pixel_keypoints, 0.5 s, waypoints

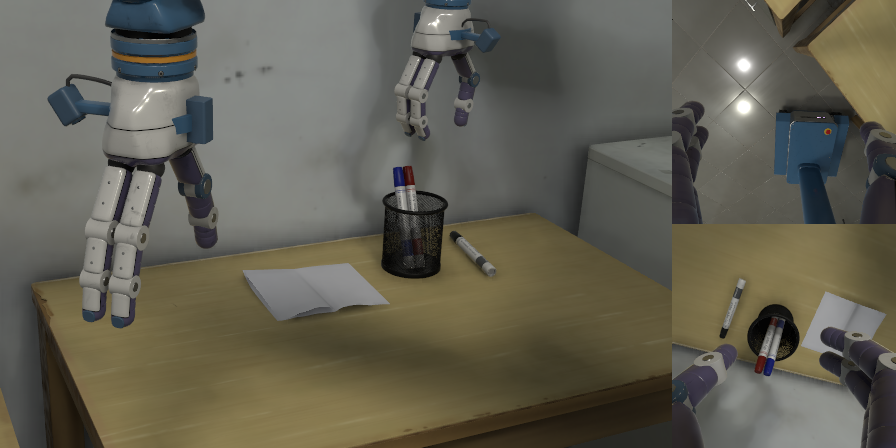R 130 -133 1342, -5 93 35, -70 22 -67, 70, tips 0 -49 146, 12 38 147, -12 38 147. L -132 30 786, -3 93 36, 34 -33 88, 126, tips 0 75 145, 12 -74 147, -12 -74 147. Camera 1330, 4 -93 -36

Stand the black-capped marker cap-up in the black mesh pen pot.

R647217572656343556623348585t500520500i500485500m500485500 L321328500369510500274614500
